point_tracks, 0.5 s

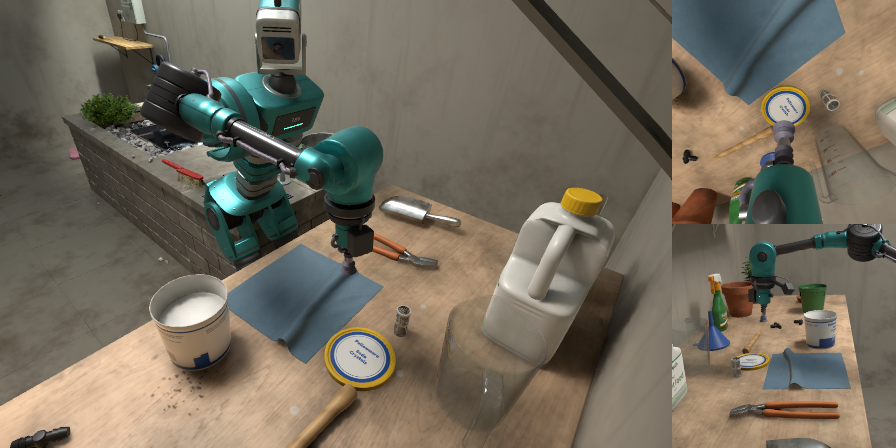R 20 71 563, 1 85 52, 87 -26 41, 40. Camera 505, 4 -84 -54
0: (348.6, 200.3, 0.501)
1: (330.6, 275.3, 0.551)
2: (364.0, 263.3, 0.575)

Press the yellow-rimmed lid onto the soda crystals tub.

0: (362.9, 267.0, 0.500)
1: (343.6, 336.0, 0.550)
2: (378.9, 324.3, 0.569)
